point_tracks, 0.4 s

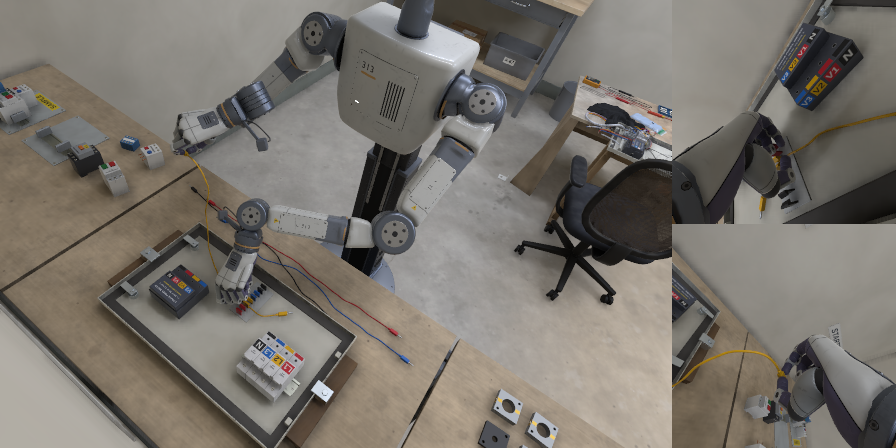R -372 -173 972, -67 40 62, -58 23 -78, 0, tips 18 36 107, 19 55 109, 6 45 62, -10 43 56, -22 42 51. L -239 181 994, 11 76 63, 58 -57 59, 6, tips 17 -32 106, 18 -62 108, 6 -43 74, -10 -40 66, -21 -39 59. Base. Camera 942, 14 -63 -76
0: (204.8, 124.5, 0.897)
1: (185.0, 151.4, 0.980)
2: (177.7, 152.1, 0.964)
3: (0.018, 0.036, 0.107)
4: (0.019, 0.055, 0.109)
5: (0.006, 0.045, 0.062)
6: (-0.010, 0.043, 0.056)
7: (-0.022, 0.042, 0.051)
10: (224.7, 262.1, 0.918)
11: (242.4, 292.7, 1.001)
12: (234.9, 299.7, 0.986)
13: (0.017, -0.032, 0.106)
14: (0.018, -0.062, 0.108)
15: (0.006, -0.043, 0.074)
16: (-0.010, -0.040, 0.066)
17: (-0.021, -0.039, 0.059)
base: (0.000, 0.000, 0.000)

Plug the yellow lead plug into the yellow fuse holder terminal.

0: (204.9, 124.5, 0.897)
1: (185.0, 151.4, 0.980)
2: (177.7, 152.1, 0.964)
3: (0.019, 0.059, 0.092)
4: (0.025, 0.032, 0.088)
5: (0.006, 0.044, 0.063)
10: (225.0, 258.0, 0.901)
11: (243.7, 289.0, 0.986)
12: (236.2, 296.3, 0.970)
14: (0.018, -0.061, 0.108)
15: (0.006, -0.044, 0.073)
16: (-0.010, -0.040, 0.067)
